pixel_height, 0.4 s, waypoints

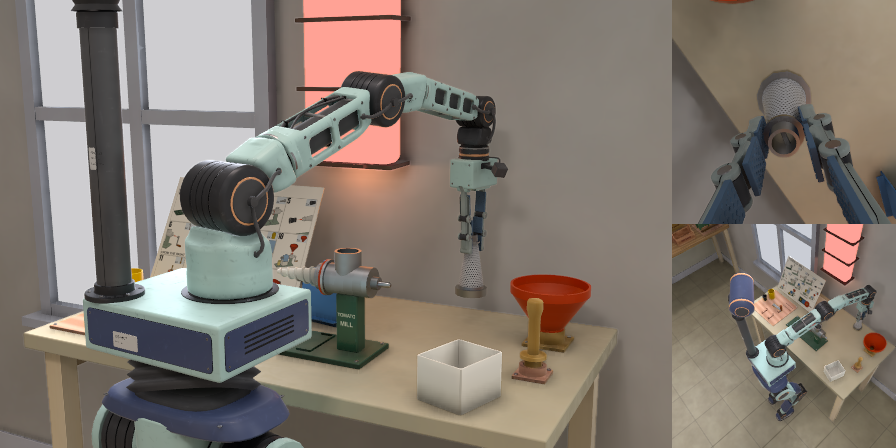R 289 396 1749, 0 100 0, -69 0 -73, 30. Base. Camera 573, 0 20 98, 100 1 0

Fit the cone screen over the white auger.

R471241178500500500470 B458548500
